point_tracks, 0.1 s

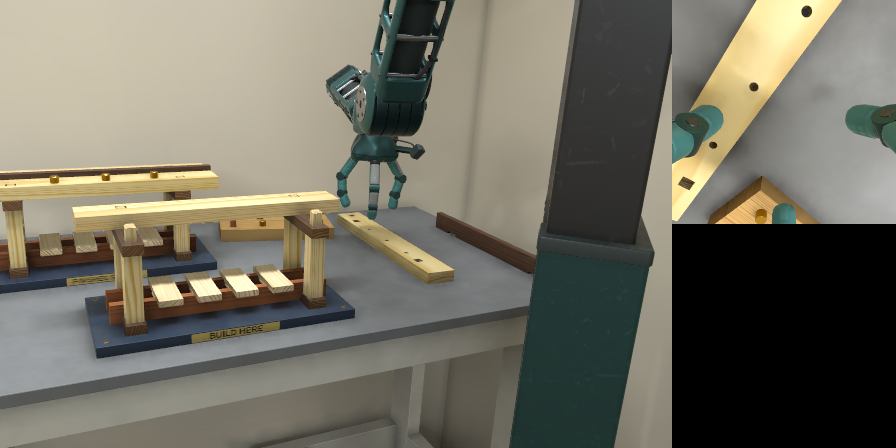R 69 -38 1288, -5 96 28, -86 10 -50, 92, tips 0 -54 153, 47 27 152, -47 27 152. Base. Camera 425, 5 -96 -28
0: (373.7, 144.4, 1.254)
1: (392.1, 201.7, 1.315)
2: (345.7, 206.1, 1.260)
3: (0.000, -0.054, 0.153)
4: (0.047, 0.027, 0.152)
5: (-0.047, 0.027, 0.152)
base: (0.000, 0.000, 0.000)

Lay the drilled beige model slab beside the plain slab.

0: (385.4, 151.7, 1.273)
1: (405.0, 208.1, 1.330)
2: (356.8, 212.0, 1.284)
4: (0.047, 0.027, 0.153)
5: (-0.047, 0.027, 0.153)
base: (0.000, 0.000, -0.001)
